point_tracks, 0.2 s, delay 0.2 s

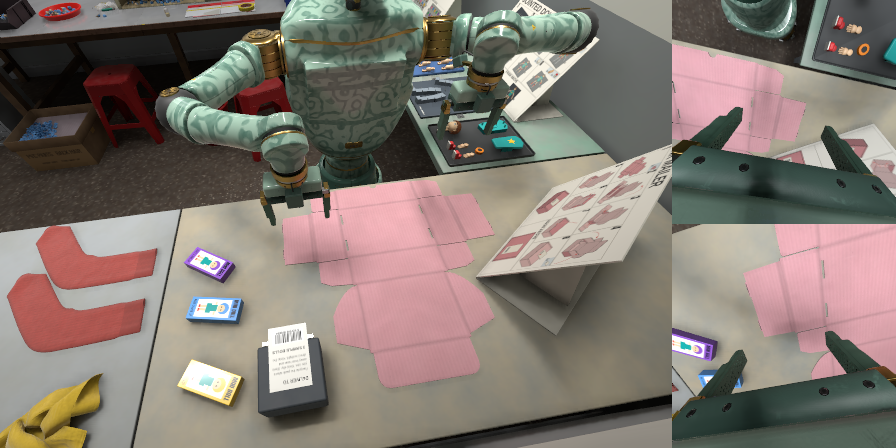R -81 -19 684, 4 60 80, 99 -14 5, 110. L 315 -227 750, 3 61 79, 99 -12 5, 110. Base. Camera 681, -3 -61 -79
0: (290.4, 175.5, 0.588)
1: (269.8, 218.5, 0.680)
2: (327.6, 210.5, 0.687)
10: (480.2, 82.7, 0.655)
11: (489.1, 127.6, 0.753)
12: (437.7, 133.1, 0.747)
base: (0.000, 0.000, 0.000)

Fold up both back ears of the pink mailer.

0: (289.9, 175.7, 0.588)
1: (269.4, 218.7, 0.680)
2: (327.3, 210.6, 0.687)
10: (479.8, 82.7, 0.655)
11: (488.9, 127.6, 0.753)
12: (437.4, 133.2, 0.747)
base: (-0.005, 0.010, 0.009)
